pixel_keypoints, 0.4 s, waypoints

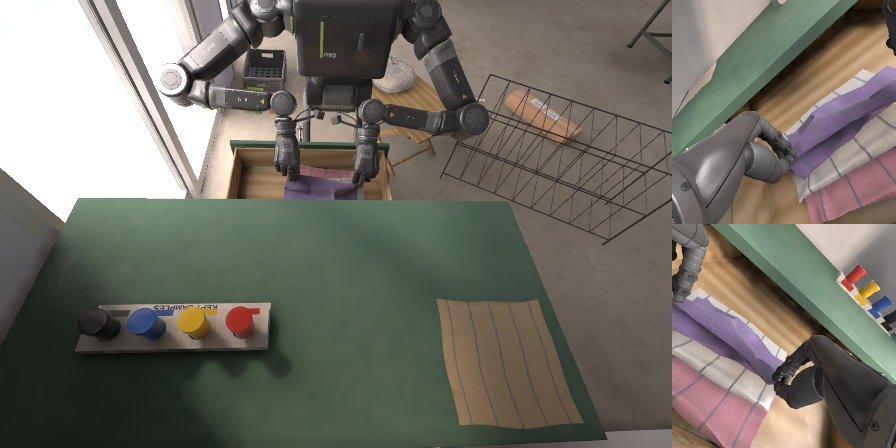R -133 -153 1022, -4 56 83, 10 83 -55, 0, tips 14 35 123, 24 45 124, 6 48 124, -10 43 55, -22 42 51. L 69 -136 1032, -8 56 82, 4 -82 56, 0, tips 15 -38 123, 24 -45 124, 6 -48 123, -10 -43 56, -22 -42 50. Base. Camera 1529, 6 -55 -83

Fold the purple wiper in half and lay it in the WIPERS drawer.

R456386521459425519459430519t502511496i498495498m499497499r500500500l500500500 L525395513520430514520441509t501493498i497505497m500503499r500500500l500500500 B500500500
